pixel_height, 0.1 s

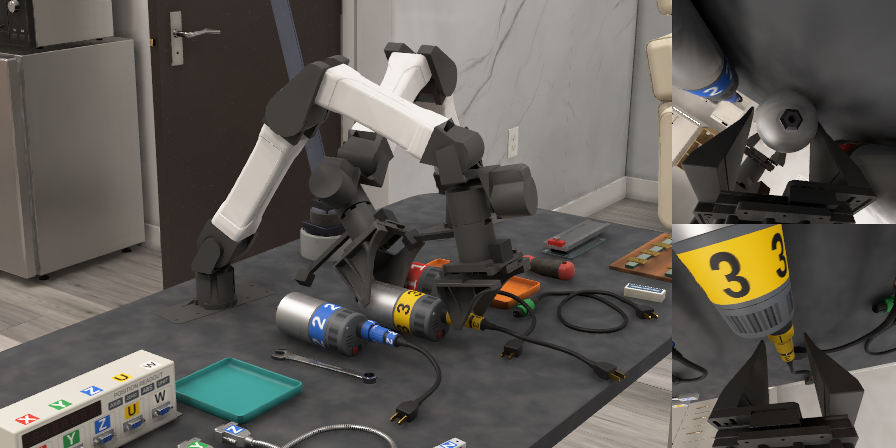R 188 616 1522, 22 97 -11, 65 -6 76, 50. L 62 627 1609, 42 57 -70, 61 39 68, 75. Camera 661, 0 30 95, 100 1 0

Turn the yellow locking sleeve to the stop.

R462312050501500502500 L381293045502500499500
